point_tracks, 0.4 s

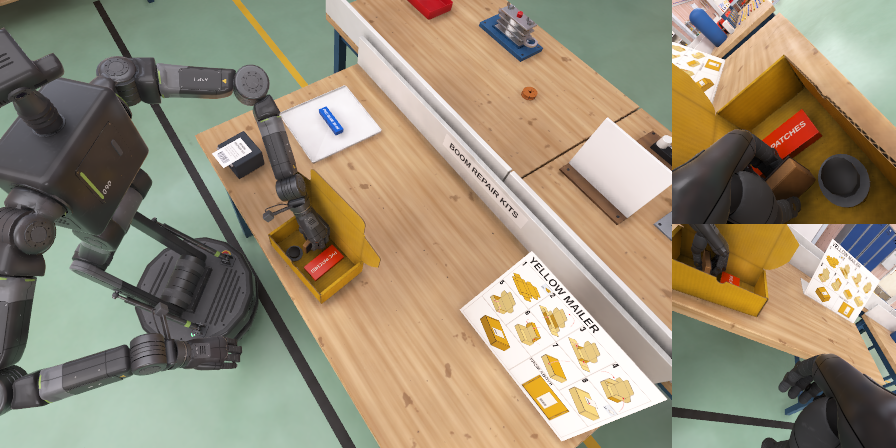R -299 330 1091, 0 43 90, 98 -17 9, 54, tips 15 13 124, 21 81 125, 4 82 126, -13 82 122, -27 84 109. L -77 64 1362, -2 46 89, -66 -68 34, 12, tips 15 -30 125, 21 -58 126, 4 -56 125, -13 -52 121, -27 -53 109. Base. Camera 2060, 1 -46 -89
0: (206.0, 342.7, 0.982)
1: (204.2, 353.9, 1.087)
2: (233.0, 348.2, 1.094)
3: (0.015, 0.013, 0.124)
4: (0.021, 0.081, 0.125)
5: (0.004, 0.082, 0.126)
6: (-0.013, 0.082, 0.122)
7: (-0.027, 0.084, 0.109)
10: (309.9, 226.0, 1.256)
11: (308.0, 239.5, 1.367)
12: (314.3, 246.3, 1.357)
13: (0.015, -0.030, 0.125)
14: (0.021, -0.058, 0.126)
15: (0.004, -0.056, 0.125)
16: (-0.013, -0.052, 0.121)
17: (-0.027, -0.053, 0.109)
base: (0.000, 0.000, 0.000)

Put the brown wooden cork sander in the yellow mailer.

0: (206.1, 342.8, 0.982)
1: (204.2, 353.9, 1.087)
2: (233.1, 348.2, 1.094)
5: (0.004, 0.082, 0.125)
7: (-0.027, 0.085, 0.109)
10: (309.8, 227.2, 1.262)
11: (308.0, 240.5, 1.374)
12: (314.4, 247.4, 1.363)
13: (0.015, -0.029, 0.125)
14: (0.021, -0.059, 0.126)
15: (0.004, -0.057, 0.125)
16: (-0.013, -0.053, 0.121)
17: (-0.027, -0.054, 0.109)
